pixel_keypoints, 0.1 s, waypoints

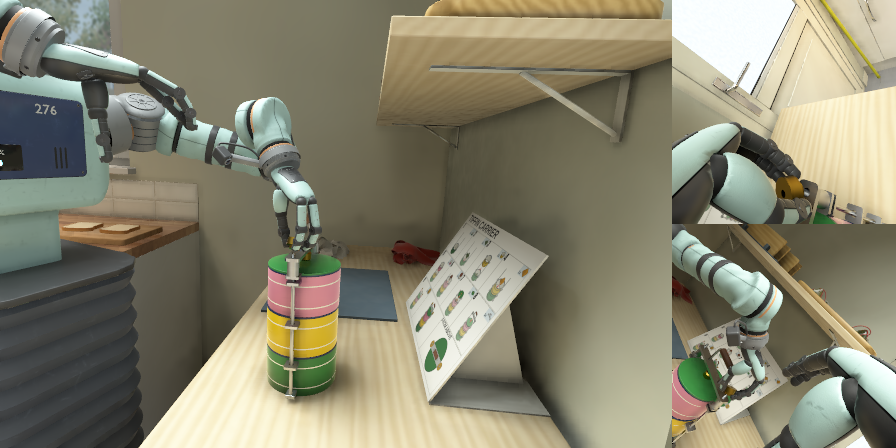R -221 -102 439, 34 87 36, 83 -45 32, 81, tips 13 -10 103, 20 89 104, 5 90 105. L -63 28 561, -4 98 18, -72 -16 68, 18, tips 12 -22 104, 20 -51 105, 5 -55 106. Base. Camera 1259, 4 -98 -19

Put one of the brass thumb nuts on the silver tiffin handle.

R255210501269395501354347501t500500500i500500500m500500500 L459409502452527493462531511t500497500i500501500m500503499 B500500500
